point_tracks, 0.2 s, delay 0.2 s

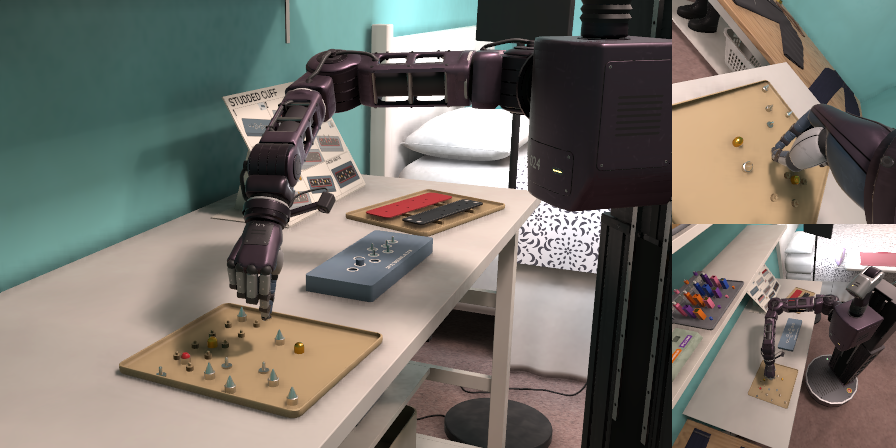R -95 115 1102, 0 96 27, -21 27 -94, 0, tips 13 32 104, 14 46 106, 6 37 59, -9 34 53, -18 33 48. Base. Camera 475, 0 -96 -27
0: (262.9, 222.6, 1.069)
1: (266.9, 305.6, 1.111)
2: (262.6, 311.0, 1.093)
3: (0.013, 0.032, 0.104)
4: (0.014, 0.046, 0.106)
5: (0.006, 0.037, 0.059)
6: (-0.009, 0.034, 0.053)
7: (-0.018, 0.033, 0.048)
base: (0.000, 0.000, 0.000)

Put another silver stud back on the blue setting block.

0: (295.8, 198.1, 1.140)
1: (298.7, 277.0, 1.182)
2: (295.2, 281.6, 1.163)
3: (0.013, 0.036, 0.103)
4: (0.014, 0.042, 0.105)
